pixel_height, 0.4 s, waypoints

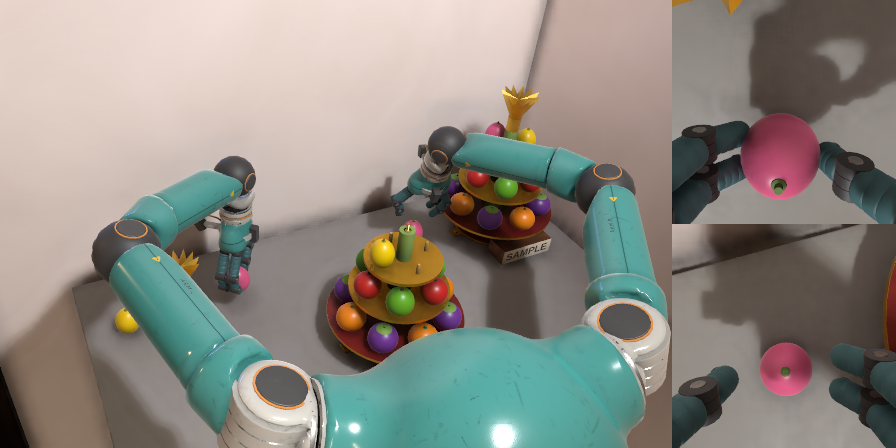R 224 880 1204, -9 92 38, 97 0 23, 55, tips 0 -37 146, 12 36 147, -12 36 147. L -139 913 999, 0 100 0, 28 0 96, 38, tips 0 27 145, 12 -28 146, -12 -28 146. Base. Camera 967, 3 61 79, 100 -6 0

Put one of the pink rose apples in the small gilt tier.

R415208087500500500501t500500500i500500500m500500500 L261266114500500500485t500482494i500516496m500517496
